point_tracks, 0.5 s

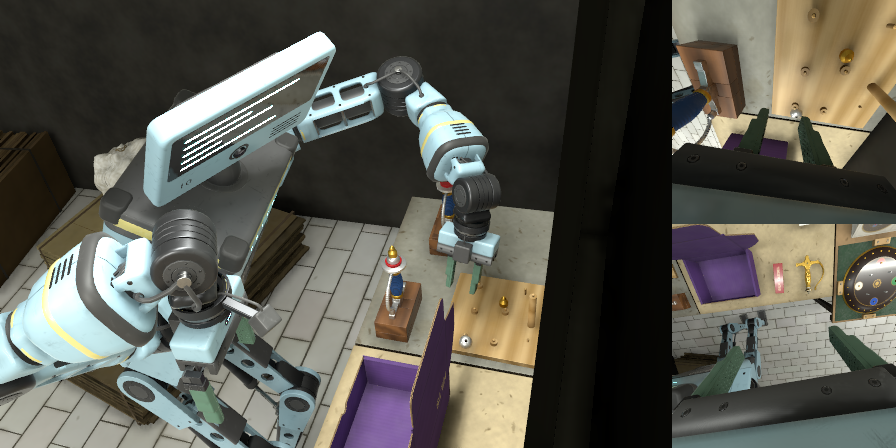R -132 185 882, 14 75 65, -23 66 -71, 110. L 256 121 1439, -4 86 51, 89 26 -37, 39. Base. Camera 1187, -13 -75 -65
0: (204.8, 307.5, 0.804)
1: (246.0, 331.5, 0.929)
2: (210.9, 416.6, 0.836)
10: (468.9, 232.2, 1.377)
11: (474.8, 286.9, 1.428)
12: (447.0, 278.3, 1.450)
base: (0.000, 0.000, 0.000)

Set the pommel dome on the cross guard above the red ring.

0: (205.4, 308.2, 0.804)
1: (246.4, 332.0, 0.929)
2: (211.3, 417.2, 0.836)
10: (469.9, 277.3, 1.378)
11: (480.3, 330.7, 1.424)
12: (450.6, 328.2, 1.433)
